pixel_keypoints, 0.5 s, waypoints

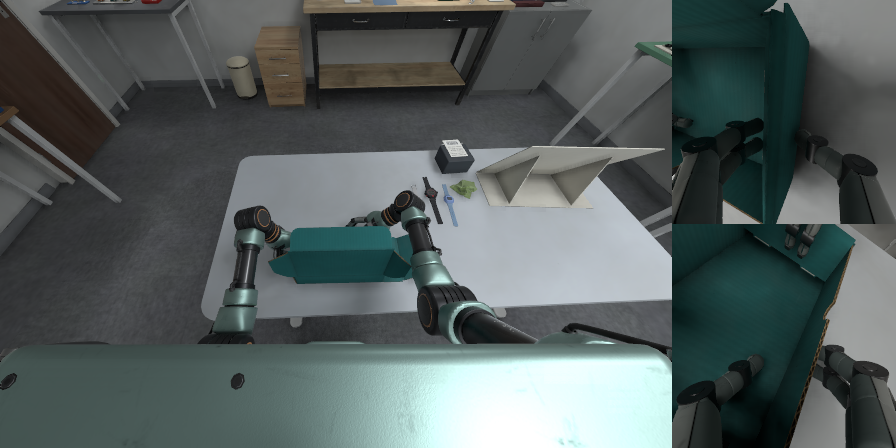R 66 51 814, -66 46 59, -46 -87 16, 44, tips 0 -30 145, 12 31 146, -12 31 147. L -127 104 774, 39 49 78, -92 25 31, 33, tips 0 20 145, 12 -29 147, -12 -30 146. Base. Head 0 57. Camera 741, 0 -54 -84

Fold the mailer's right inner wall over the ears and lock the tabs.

R542503512521537511511511511t500487503i500488497m500501500 L441517500460538496465536508t500467482i500527491m500527491 B500500500
